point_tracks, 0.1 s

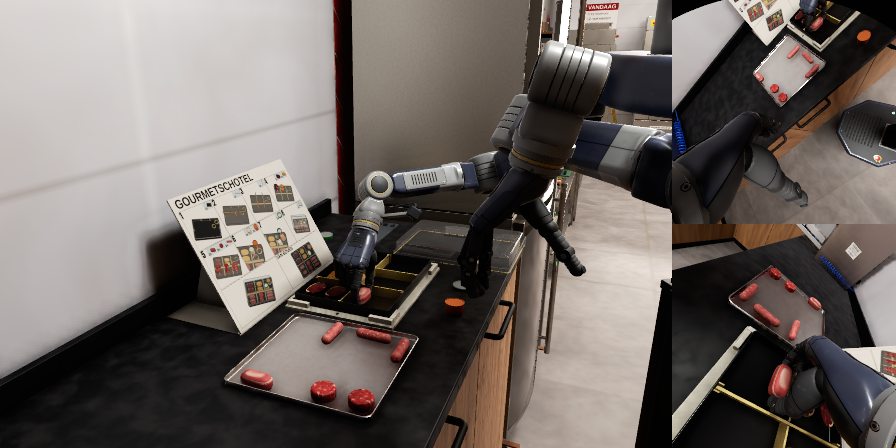R 55 152 1186, 3 95 31, -45 29 -85, 33, tips 15 13 125, 16 78 125, 6 44 71, -9 41 63, -21 39 57. L 232 63 676, 34 94 10, 78 -23 -58, 96, tips 15 12 123, 21 -106 124, 4 -106 125, -13 -107 122, -28 -104 102. Base. Camera 549, -3 -95 -31
0: (359.9, 241.3, 1.150)
1: (365.6, 289.1, 1.209)
2: (355.6, 298.8, 1.164)
3: (0.015, 0.013, 0.125)
4: (0.016, 0.078, 0.125)
5: (0.006, 0.044, 0.071)
6: (-0.009, 0.041, 0.063)
7: (-0.021, 0.039, 0.057)
10: (493.9, 181.7, 0.664)
11: (573.6, 265.6, 0.642)
12: (480.3, 281.9, 0.709)
13: (0.015, 0.012, 0.123)
14: (0.021, -0.106, 0.124)
15: (0.004, -0.106, 0.125)
16: (-0.013, -0.107, 0.122)
17: (-0.028, -0.104, 0.102)
base: (0.000, 0.000, 0.000)

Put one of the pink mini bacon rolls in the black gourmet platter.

0: (360.0, 242.1, 1.150)
1: (364.2, 291.2, 1.203)
2: (357.1, 298.1, 1.171)
3: (0.015, 0.015, 0.124)
4: (0.015, 0.076, 0.125)
5: (0.006, 0.043, 0.071)
6: (-0.010, 0.040, 0.063)
10: (494.0, 181.7, 0.664)
11: (573.7, 265.5, 0.642)
12: (480.4, 281.8, 0.710)
